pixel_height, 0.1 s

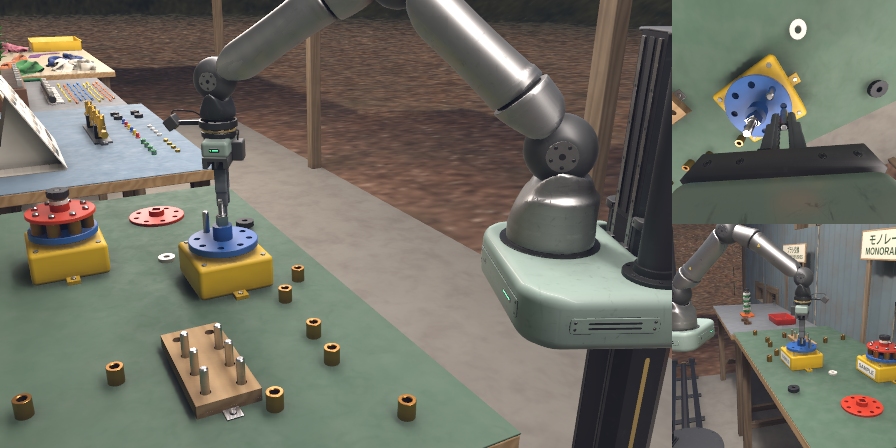R -214 382 1157, 0 100 0, 0 0 100, 11. Base. Camera 527, 0 35 94, 100 0 0

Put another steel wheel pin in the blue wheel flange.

R223201137500500500489 B500500500
